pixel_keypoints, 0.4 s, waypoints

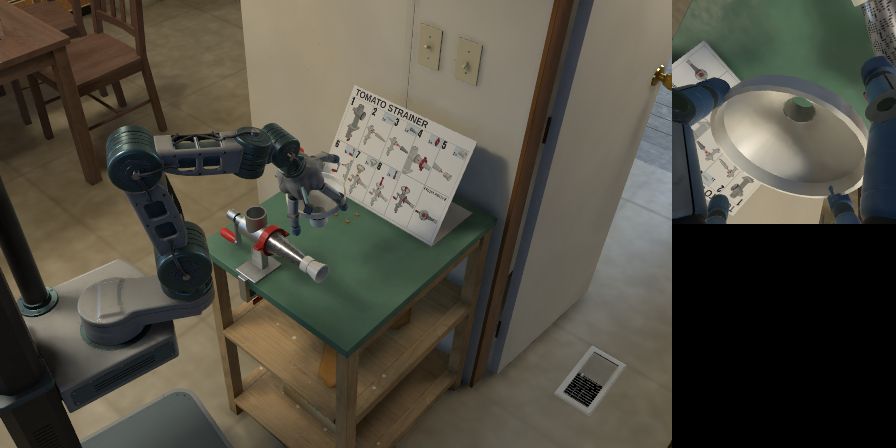R -48 -70 1607, 27 33 90, -85 -37 39, 132, tips 0 -75 158, 98 0 156, 0 77 158, -97 0 156. Base. Camera 2031, 0 -75 -66

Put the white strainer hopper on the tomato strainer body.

R400407462443437480385423459t500535498i500500500m500444492r500500500 B500500500
